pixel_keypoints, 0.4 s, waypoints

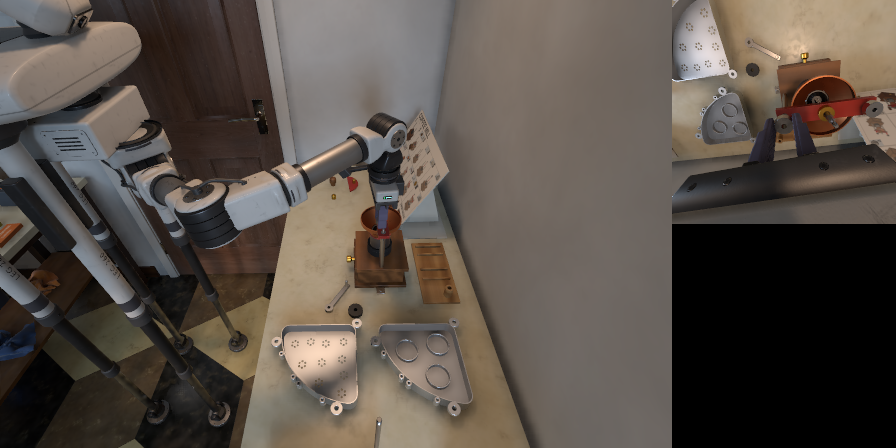R 109 -12 794, 5 75 66, -7 -66 75, 24. Base. Camera 786, -5 -74 -67

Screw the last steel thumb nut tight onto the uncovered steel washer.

R552430507551496517548487496 B500500500
